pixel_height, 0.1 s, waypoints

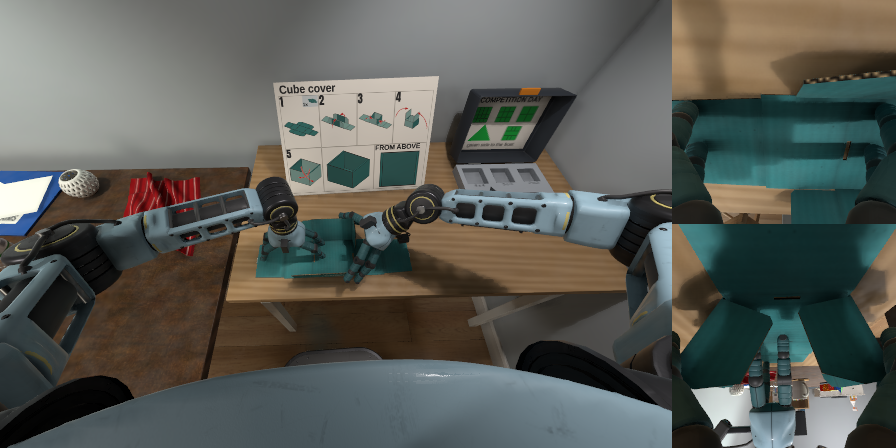R 29 549 272, -66 75 -6, 6 -3 -100, 112, tips 19 -85 121, 19 80 123, -19 86 120, -19 -86 119. L -115 589 283, -2 100 1, 100 1 5, 112, tips 19 77 124, 19 -74 126, -19 -74 126, -19 78 124. Base. Head -4 58. Camera 597, 0 85 53, 100 0 0

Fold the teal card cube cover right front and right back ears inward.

R347249048503504501500t500503501i500497501m500497501r500508505 L291251002499502502500t500499500i500500501m500501500r500496502 B500500500 E502496
